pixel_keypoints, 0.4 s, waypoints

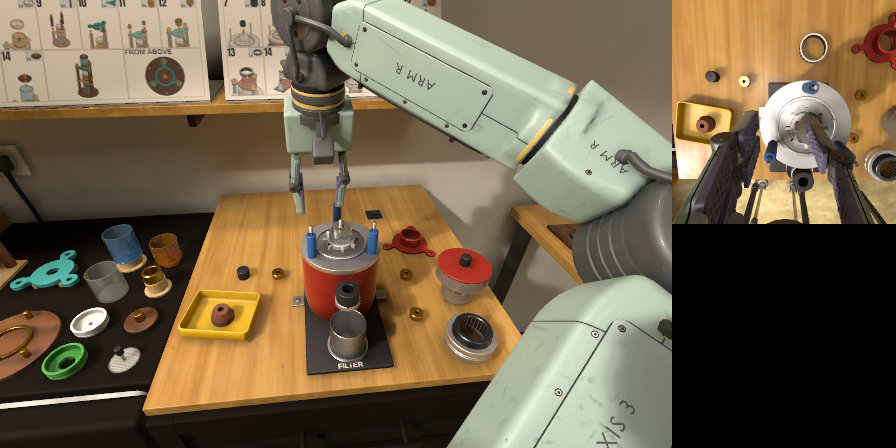R -25 -43 501, -2 70 71, 99 -6 9, 48. Base. Head -1 35. Camera 475, 0 -82 -57

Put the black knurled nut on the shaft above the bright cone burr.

R405361622397462590438459589 E500500
